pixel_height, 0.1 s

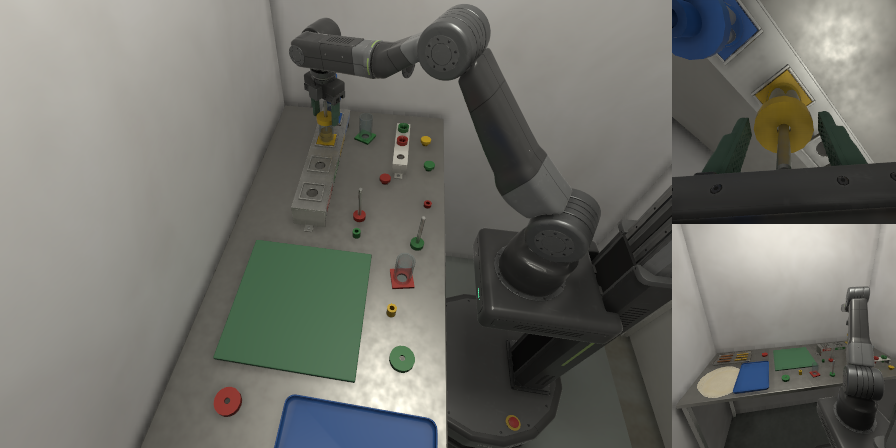R -42 663 924, 0 100 0, 74 0 -67, 63. Base. Camera 824, -2 78 62, 100 2 0

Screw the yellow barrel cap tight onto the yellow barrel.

R325115161500467500495 B500500500
